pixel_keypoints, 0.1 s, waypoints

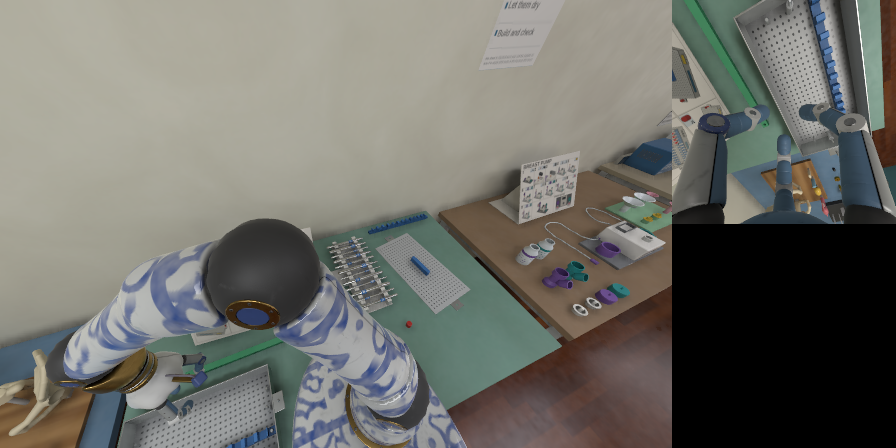R -323 358 484, 7 71 70, -54 62 -57, 40, tips 0 -28 146, 24 14 146, -24 14 146. Base. Camera 768, 0 -72 -70

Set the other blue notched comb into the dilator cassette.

R327670547374683531344712553t500500500i500500500m499500500 B500500500
